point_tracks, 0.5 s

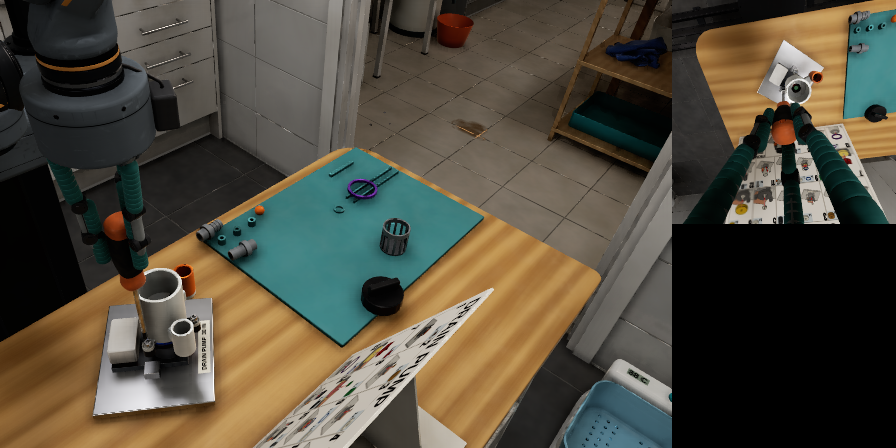R -226 24 599, -8 74 67, 12 -66 74, 31. Base. Camera 672, 8 -75 -65
0: (101.8, 153.2, 0.518)
1: (114.2, 262.1, 0.580)
2: (133.1, 229.3, 0.618)
base: (0.000, 0.000, 0.000)

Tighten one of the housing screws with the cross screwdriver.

0: (106.6, 152.1, 0.520)
1: (138.6, 252.5, 0.593)
2: (113.2, 237.0, 0.606)
